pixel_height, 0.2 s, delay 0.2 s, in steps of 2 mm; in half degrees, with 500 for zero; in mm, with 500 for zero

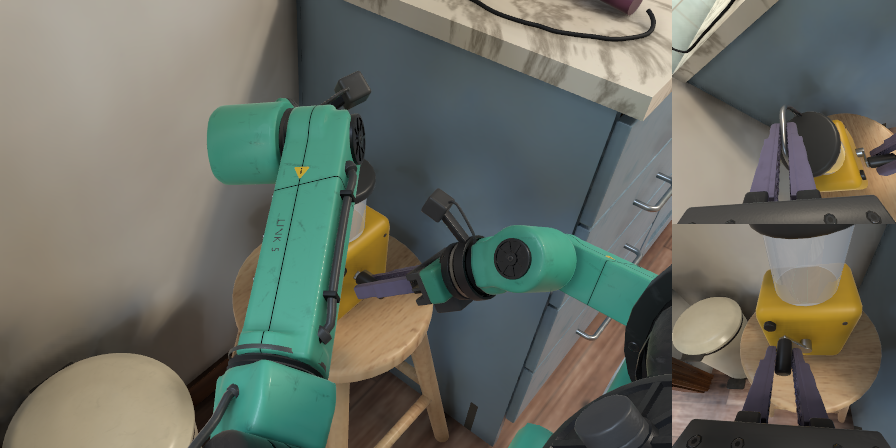R 55 618 538, -64 65 40, 65 20 73, 19. L 3 448 614, 29 55 78, 65 49 -58, 8. Camera 1165, 1 69 73, 100 -2 0

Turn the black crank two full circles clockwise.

R392258281501500501498 L332145354498499500493
